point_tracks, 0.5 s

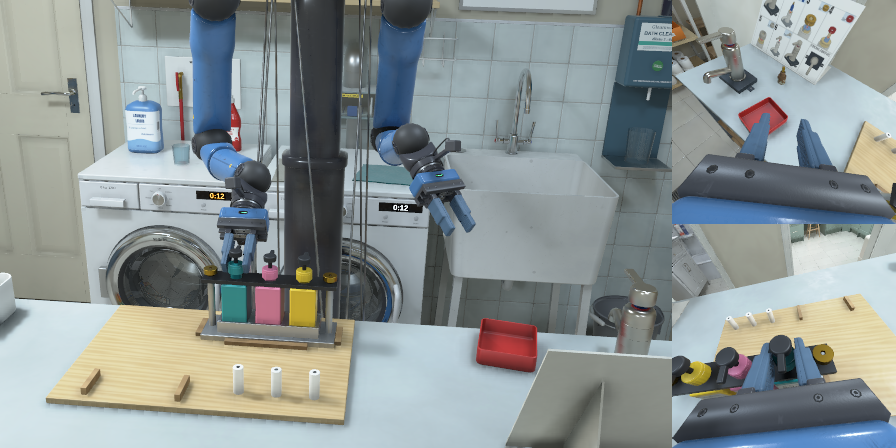R -192 76 1318, -7 78 -62, -100 -4 6, 30. L 240 3 1345, 37 80 -47, -88 14 -44, 39. Base. Camera 698, 3 -94 -35
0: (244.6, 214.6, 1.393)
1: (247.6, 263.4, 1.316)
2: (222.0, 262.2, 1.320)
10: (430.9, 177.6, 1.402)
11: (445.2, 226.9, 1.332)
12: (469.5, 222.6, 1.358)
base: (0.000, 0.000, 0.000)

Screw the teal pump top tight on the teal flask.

0: (244.5, 213.1, 1.394)
1: (252.1, 261.9, 1.317)
2: (217.3, 260.2, 1.321)
10: (406.5, 171.4, 1.382)
11: (417.9, 221.7, 1.312)
12: (438.0, 224.3, 1.359)
